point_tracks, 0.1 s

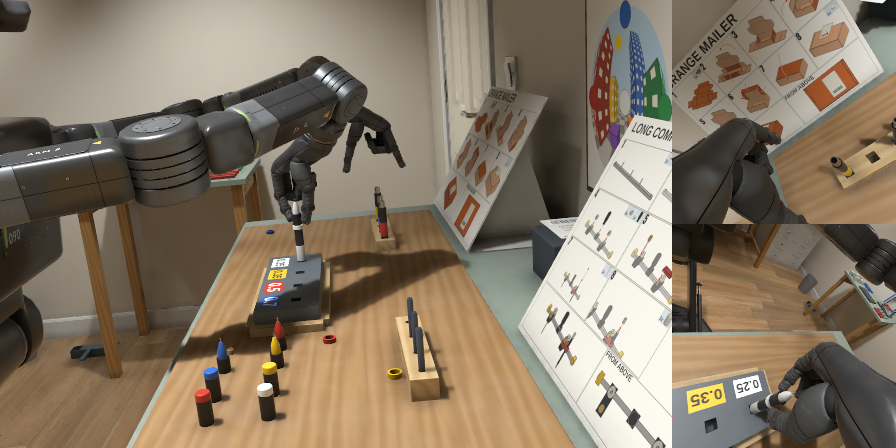R -64 -15 1124, 10 97 24, -71 -10 70, 12, tips 15 28 124, 15 66 125, 7 43 74, -10 40 66, -22 39 59. L 81 -124 1426, 10 97 24, -100 9 2, 71, tips 16 12 123, 16 -104 124, 6 -44 74, -10 -40 66, -22 -39 60. Base. Camera 371, -10 -97 -24
0: (287.9, 141.7, 1.095)
1: (302.7, 214.8, 1.112)
2: (290.0, 213.0, 1.135)
3: (0.015, 0.028, 0.124)
4: (0.015, 0.066, 0.125)
5: (0.007, 0.043, 0.074)
6: (-0.010, 0.040, 0.066)
7: (-0.022, 0.039, 0.059)
10: (368.9, 106.1, 1.397)
11: (352.1, 165.8, 1.427)
12: (395.3, 161.7, 1.425)
13: (0.016, 0.012, 0.123)
14: (0.016, -0.104, 0.124)
15: (0.006, -0.044, 0.074)
16: (-0.010, -0.040, 0.066)
17: (-0.022, -0.039, 0.060)
base: (0.000, 0.000, 0.000)

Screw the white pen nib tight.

0: (287.9, 141.4, 1.095)
1: (302.5, 214.5, 1.112)
2: (290.1, 212.7, 1.135)
3: (0.015, 0.029, 0.124)
4: (0.015, 0.064, 0.125)
5: (0.006, 0.044, 0.074)
10: (369.0, 106.2, 1.397)
11: (352.0, 165.8, 1.427)
12: (395.4, 161.7, 1.425)
13: (0.015, 0.012, 0.123)
14: (0.015, -0.105, 0.124)
17: (-0.021, -0.039, 0.059)
